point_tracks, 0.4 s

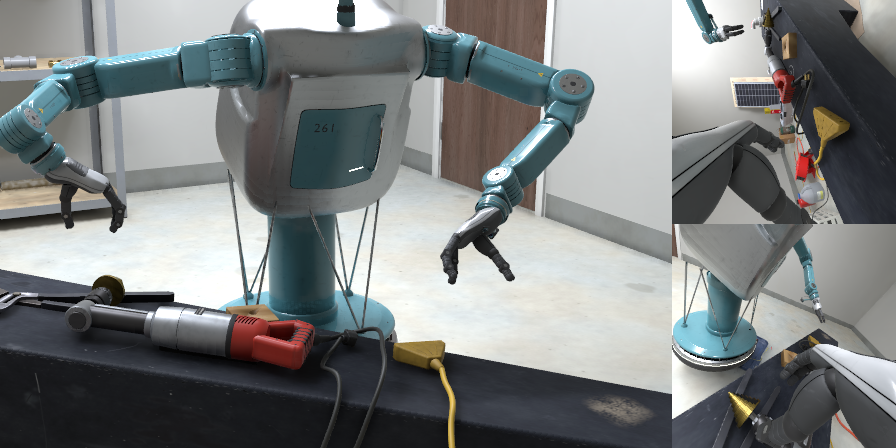R -453 -3 1766, -4 86 51, 100 2 5, 66, tips 15 6 125, 21 87 125, 4 88 125. L 266 96 1755, 19 83 -53, 93 1 36, 96, tips 15 14 122, 21 -104 125, 5 -109 124. Camera 1101, 0 -96 -27
0: (84.7, 163.4, 1.705)
1: (67.4, 220.8, 1.764)
2: (114.4, 221.5, 1.768)
3: (0.015, 0.006, 0.125)
4: (0.021, 0.087, 0.125)
5: (0.004, 0.088, 0.125)
10: (462.2, 221.4, 1.819)
11: (506.5, 275.0, 1.776)
12: (451.2, 275.4, 1.735)
13: (0.015, 0.014, 0.122)
14: (0.021, -0.104, 0.125)
15: (0.005, -0.109, 0.124)

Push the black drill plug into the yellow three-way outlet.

0: (84.7, 163.3, 1.705)
1: (67.5, 220.7, 1.764)
2: (114.2, 221.4, 1.768)
3: (0.014, 0.006, 0.124)
10: (487.5, 202.0, 1.816)
11: (532.5, 255.1, 1.773)
12: (477.8, 255.1, 1.732)
14: (0.021, -0.108, 0.123)
